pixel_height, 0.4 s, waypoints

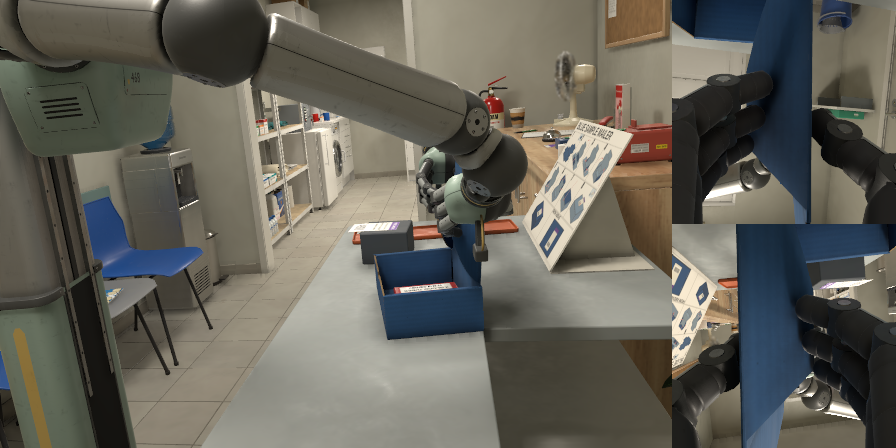R 189 213 891, 3 47 88, -100 -3 5, 29, tips 0 -27 145, 23 16 147, 0 19 146, -23 26 146. L 193 215 1054, -5 48 -88, 100 2 -4, 25, tips 0 23 145, 23 -16 146, 0 -19 147, -23 -27 147. Base. Camera 393, -2 22 97, 99 10 0

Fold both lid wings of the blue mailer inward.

R468215180500500500499t500502499i500494500m500499500r500500500 L451198178500500500501t500498499i500506500m500500500r500502500 B500500500
